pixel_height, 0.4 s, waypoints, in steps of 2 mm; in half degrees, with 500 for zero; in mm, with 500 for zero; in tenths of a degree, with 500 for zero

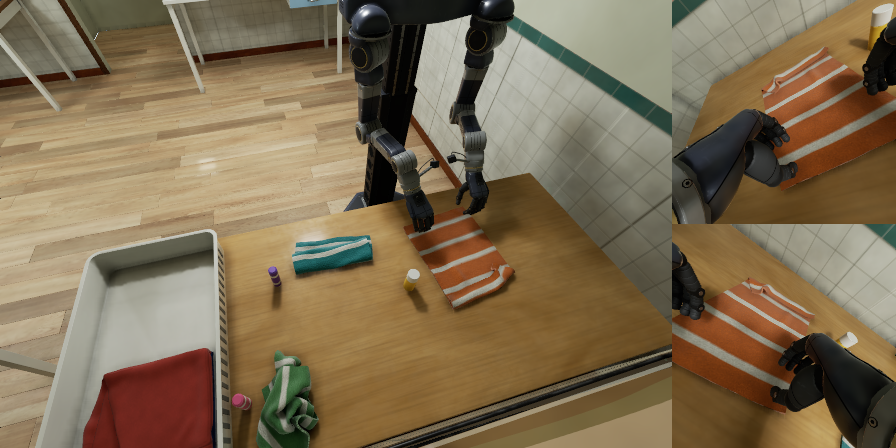R 302 865 651, 15 99 6, 38 0 -93, 34, tips 15 22 124, 21 71 125, 4 71 125, -13 71 122, -27 74 109. L 466 866 718, -16 98 -7, -38 0 93, 33, tips 15 -23 124, 21 -71 125, 4 -71 125, -12 -71 121, -28 -74 110. Base. Camera 1733, -1 80 59, 100 1 0

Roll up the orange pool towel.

R419228410500500499501t500500500i500500500m500500500 L458214410501500500499t500501500i500500500m500500500r500500500l500500500 B500500500
